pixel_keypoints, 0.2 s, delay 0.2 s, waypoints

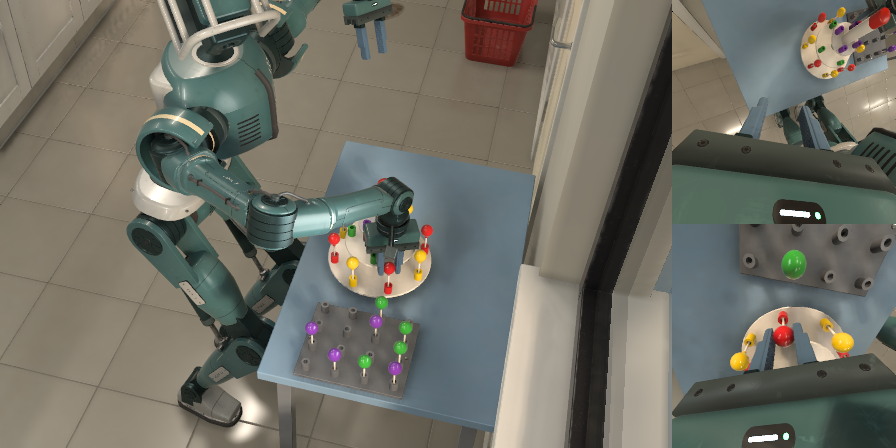R 114 95 1956, -1 72 69, -99 9 -11, 26. L 87 -395 2077, 17 91 39, -71 38 -59, 44. Base. Camera 1577, 2 -69 -72

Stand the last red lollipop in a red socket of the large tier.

R555508503556566502546568503 L529163500 B500500500
